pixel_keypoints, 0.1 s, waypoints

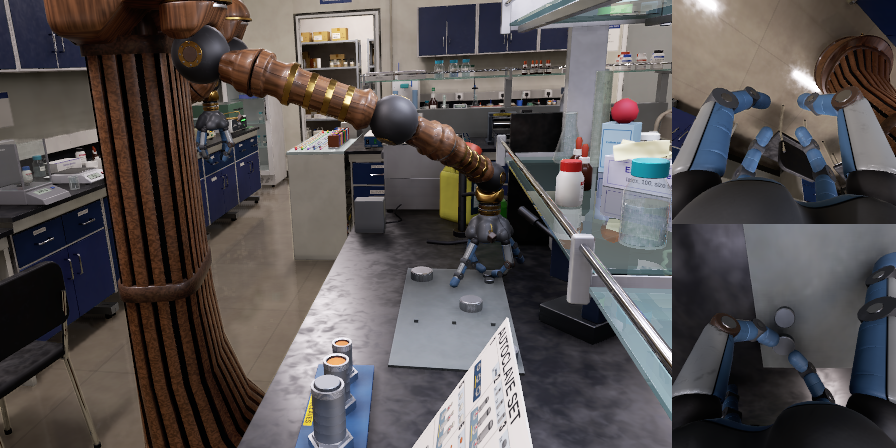R 435 143 1587, 6 96 27, -55 -19 81, 26, tips 0 -22 163, 137 0 165, 0 23 163, -137 0 165. L -467 -259 2163, 4 96 27, 92 7 -38, 60, tips 0 40 179, 39 0 178, 0 -39 178, -39 0 178. Base. Camera 606, -4 -96 -27

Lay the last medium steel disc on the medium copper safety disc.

R651510499655572503646568495t500514490i494500505m500479485r508500505 L377353500387400501372399499t500500500i500500500m500500500r500500500 B500500500
